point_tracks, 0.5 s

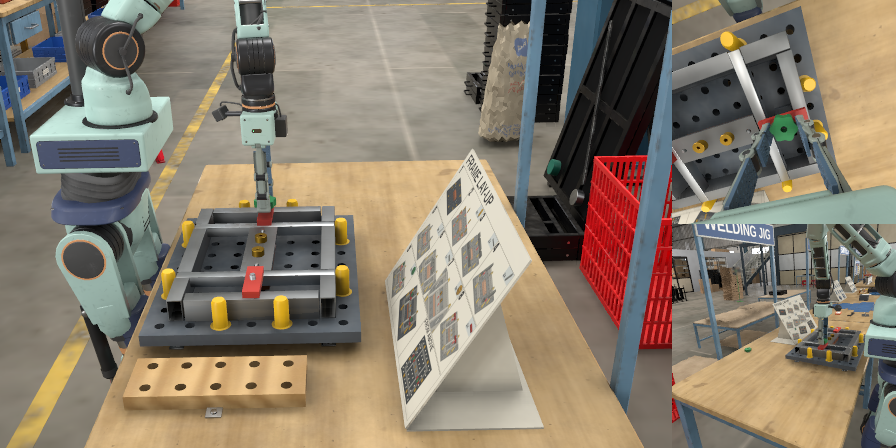R -141 -55 1504, 2 91 42, 4 -42 91, 42. Base. Camera 1523, -2 -91 -42
0: (260.1, 138.2, 1.453)
1: (262.2, 201.8, 1.476)
2: (266.0, 189.7, 1.532)
base: (0.000, 0.000, 0.000)

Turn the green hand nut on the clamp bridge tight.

0: (259.8, 139.0, 1.454)
1: (273.6, 201.8, 1.479)
2: (254.0, 191.1, 1.531)
